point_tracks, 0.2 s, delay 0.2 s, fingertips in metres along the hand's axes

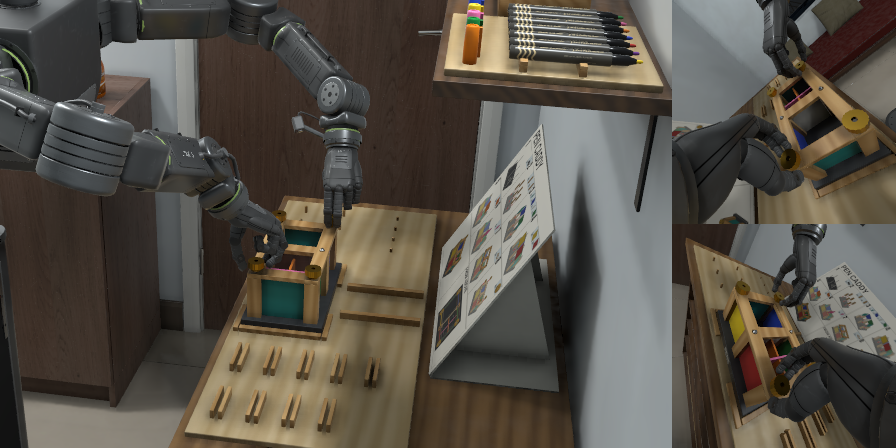R -125 57 1568, -6 90 43, 88 -15 44, 30, tips 11 18 104, 20 61 105, 5 61 105, -8 33 51, -18 33 46. L -6 -13 1718, -4 88 46, 0 -46 89, 28, tips 16 -18 104, 19 -60 105, 5 -59 104, -8 -34 48, -18 -33 44. Base. Camera 868, 4 -90 -44
0: (256.5, 189.1, 1.517)
1: (239.4, 262.7, 1.557)
2: (268.9, 257.4, 1.579)
3 thumb: (0.011, 0.018, 0.104)
4 index: (0.020, 0.061, 0.105)
5 middle: (0.005, 0.061, 0.105)
6 ring: (-0.008, 0.033, 0.051)
7 little: (-0.018, 0.033, 0.046)
10: (334.1, 150.8, 1.662)
11: (331.6, 209.2, 1.739)
12: (331.5, 222.2, 1.696)
13 thumb: (0.016, -0.018, 0.104)
14 index: (0.019, -0.060, 0.105)
15 middle: (0.005, -0.059, 0.104)
16 ring: (-0.008, -0.034, 0.048)
17 little: (-0.018, -0.033, 0.044)
base: (0.000, 0.000, 0.000)

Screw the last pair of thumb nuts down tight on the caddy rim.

0: (257.0, 187.8, 1.513)
1: (247.8, 265.4, 1.544)
2: (264.6, 252.1, 1.586)
3 thumb: (0.012, 0.017, 0.104)
6 ring: (-0.008, 0.033, 0.054)
7 little: (-0.018, 0.033, 0.049)
10: (334.0, 149.7, 1.663)
11: (322.7, 209.4, 1.735)
12: (339.3, 221.2, 1.697)
13 thumb: (0.014, -0.017, 0.104)
14 index: (0.019, -0.061, 0.106)
15 middle: (0.005, -0.061, 0.105)
16 ring: (-0.008, -0.035, 0.053)
17 little: (-0.018, -0.033, 0.048)
